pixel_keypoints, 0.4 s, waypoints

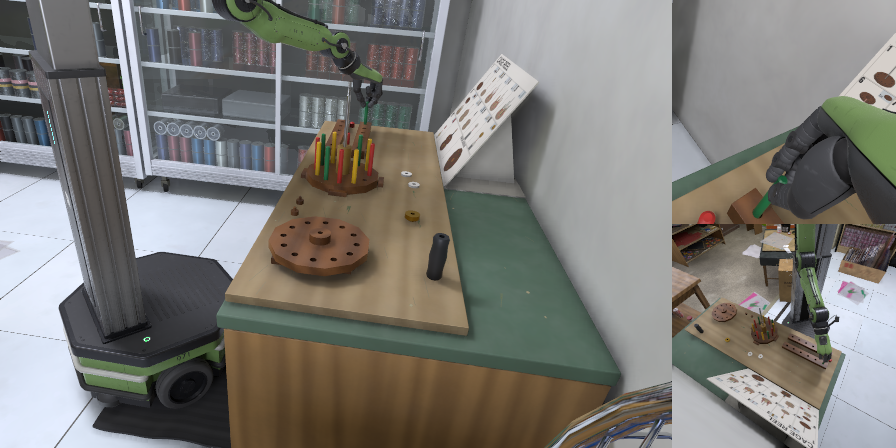R 92 -363 1367, 3 75 66, 93 -27 26, 0, tips 15 38 124, 24 53 125, 6 54 125, -10 40 61. Base. Camera 1169, 7 -88 -48

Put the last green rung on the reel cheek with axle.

R531252496525313496535311497t500508498i499496498m500495498r500501496 B500500500
